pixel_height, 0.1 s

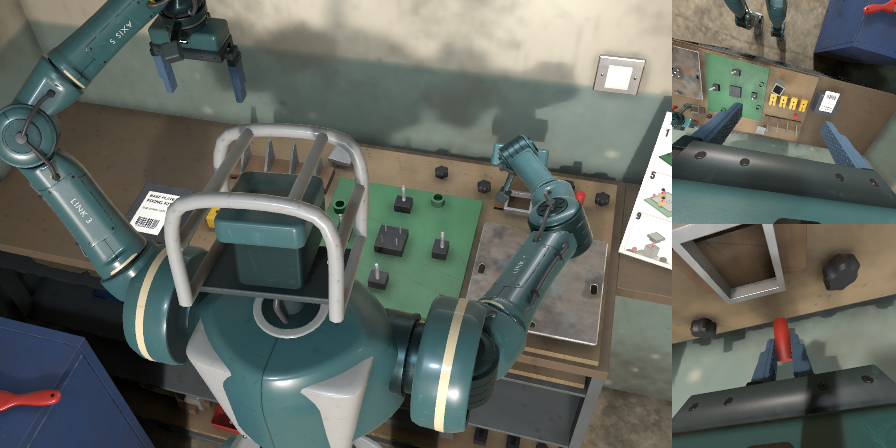R 299 1206 1188, 20 74 64, -96 0 29, 19. L -275 744 938, 0 100 0, -95 0 30, 110. Base. Camera 1280, -7 76 65, 100 9 0

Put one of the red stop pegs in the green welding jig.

R501153095499491499481 L204087536 B500500500
